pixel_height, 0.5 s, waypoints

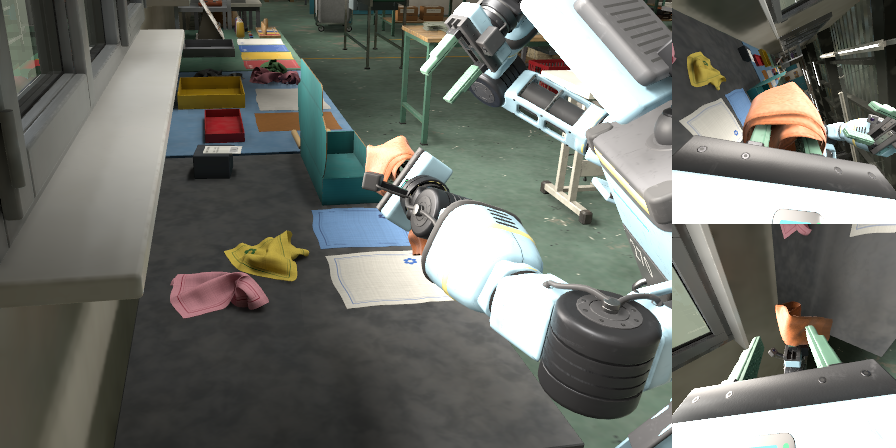R 176 229 1130, -64 70 -31, 64 71 29, 60. L 96 353 1045, -26 0 96, 56 -82 16, 27. Base. Camera 710, 1 40 92, 100 -2 0

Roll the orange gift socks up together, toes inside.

R440081482500500500500 L392169356514501448501 B500500500
